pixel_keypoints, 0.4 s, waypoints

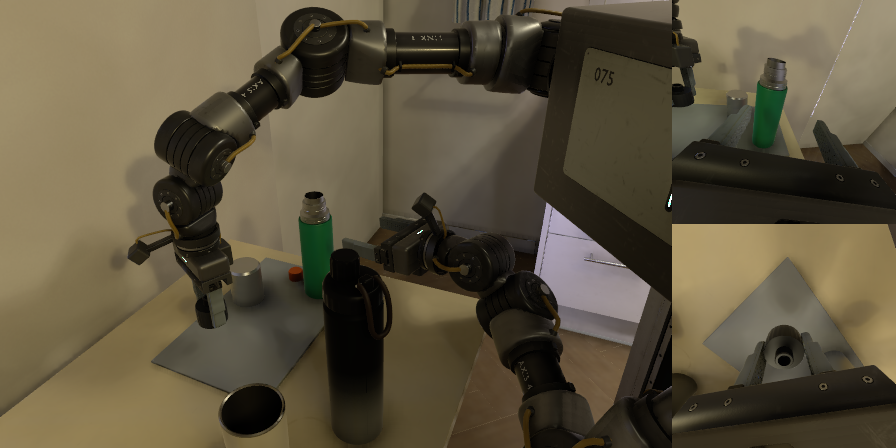R -203 139 811, 3 87 48, -59 -37 72, 48. L 55 17 846, -72 -17 68, 68 -37 63, 87. Base. Camera 580, -4 -88 -48

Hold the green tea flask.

R391438492419542515386537471 L568537512532499510490534511
